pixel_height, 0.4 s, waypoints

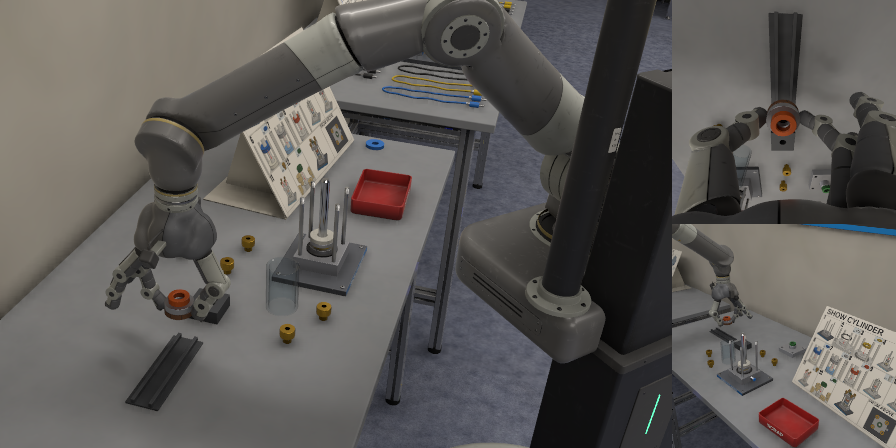R -197 725 958, -3 100 1, -96 -3 29, 40, tips 0 -34 176, 30 94 176, 0 29 178, -30 105 172. Base. Camera 824, 3 51 86, 100 -6 0

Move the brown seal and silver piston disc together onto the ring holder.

R177322060500501501485t500512497i500500500m500484496r500503498 B500500500
